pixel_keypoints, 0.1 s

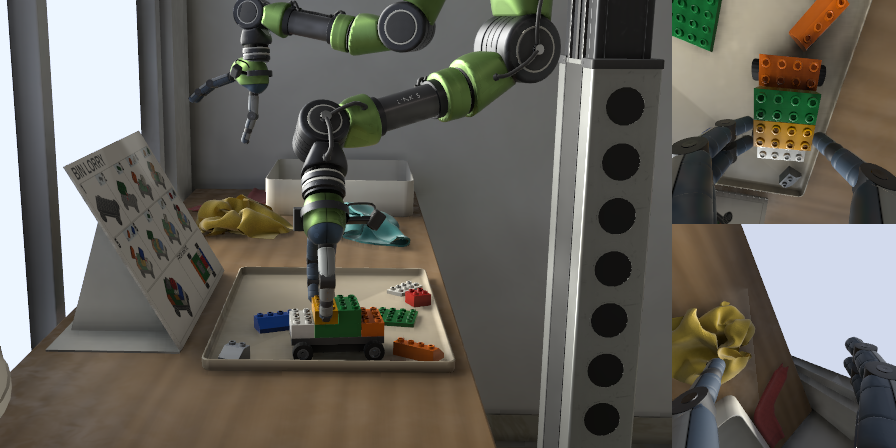R -254 -238 1986, -59 78 23, -77 -62 14, 126, tips 0 -75 146, 12 74 147, -12 74 147. L -17 106 1245, -1 97 23, 9 23 -97, 63, tips 0 39 145, 12 -40 147, -12 -40 147. Base. Camera 453, 1 -98 -22

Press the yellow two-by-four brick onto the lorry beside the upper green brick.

R416273500i500500500m500500500 L482463503481605497484574509t500509501i500493500m500492500 B500500500
